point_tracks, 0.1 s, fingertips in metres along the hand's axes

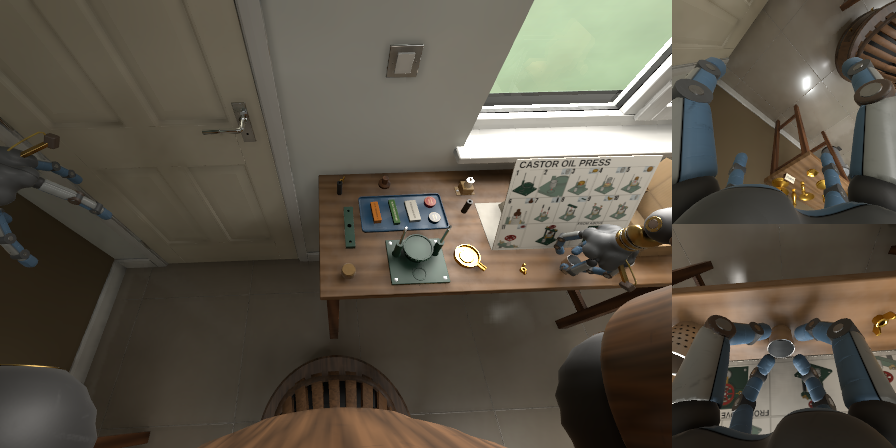R 732 109 905, -3 37 93, -69 -68 25, 53, tips 0 -38 177, 34 0 177, 0 34 177, -34 0 177. L -631 -19 651, 0 54 84, 100 -4 3, 195, tips 0 110 179, 110 0 179, 0 -110 179, -110 0 179. Base. Camera 855, 0 -54 -84
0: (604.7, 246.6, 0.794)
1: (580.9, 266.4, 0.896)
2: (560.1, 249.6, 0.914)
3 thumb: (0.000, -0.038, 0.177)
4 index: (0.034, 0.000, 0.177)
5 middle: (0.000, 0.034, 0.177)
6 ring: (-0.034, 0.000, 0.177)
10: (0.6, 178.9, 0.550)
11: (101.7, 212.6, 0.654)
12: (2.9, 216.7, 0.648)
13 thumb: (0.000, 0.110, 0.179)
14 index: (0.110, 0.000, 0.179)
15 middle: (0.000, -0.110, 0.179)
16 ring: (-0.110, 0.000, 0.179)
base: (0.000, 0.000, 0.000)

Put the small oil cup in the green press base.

0: (605.6, 248.5, 0.791)
1: (581.7, 266.7, 0.896)
2: (560.7, 250.2, 0.913)
3 thumb: (0.000, -0.040, 0.178)
4 index: (0.040, 0.000, 0.179)
5 middle: (0.000, 0.040, 0.179)
6 ring: (-0.041, 0.000, 0.179)
10: (0.6, 178.9, 0.550)
11: (101.7, 212.6, 0.654)
12: (3.0, 216.7, 0.648)
